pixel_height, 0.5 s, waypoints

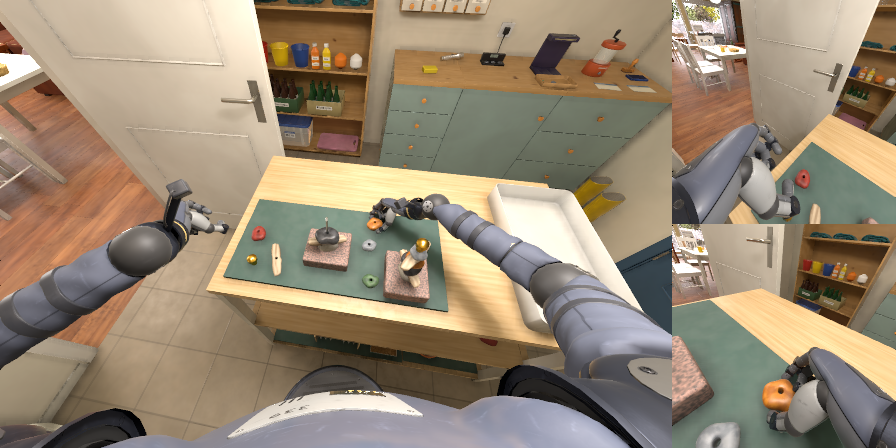R 134 655 495, -48 87 -14, -29 0 96, 31, tips 15 14 125, 15 76 126, 6 44 74, -10 40 66, -22 39 59. L -280 449 352, 41 77 49, 77 0 -64, 24, tips 16 -20 106, 17 -74 108, 6 -43 74, -10 -40 66, -21 -39 60. Base. Head -5 53. Camera 684, 0 80 60, 100 0 0

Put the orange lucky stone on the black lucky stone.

R374222029500500500482t501518497i502480496m500500497r500500497l501500497 L217217234500500500501t500500501m500500500r500500500l500500500 B500500500 E500500
